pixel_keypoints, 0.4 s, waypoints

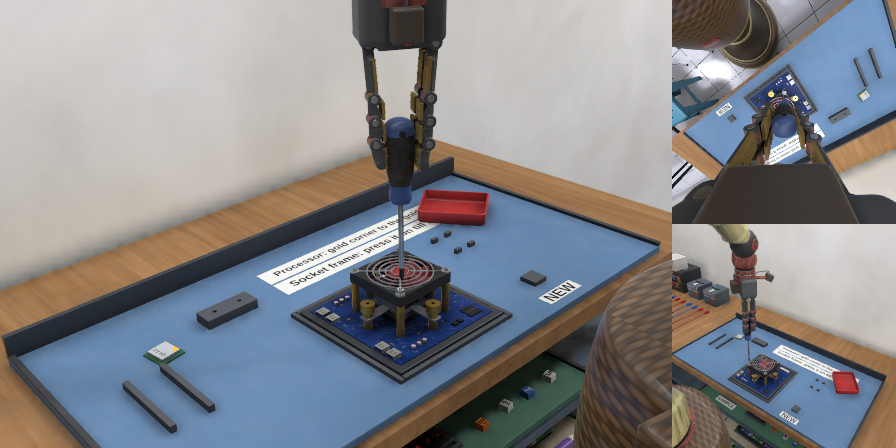R 72 -85 912, 4 90 44, -99 10 -12, 31. Camera 596, -4 -90 -43

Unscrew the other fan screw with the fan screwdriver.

R561215515577377497547367531
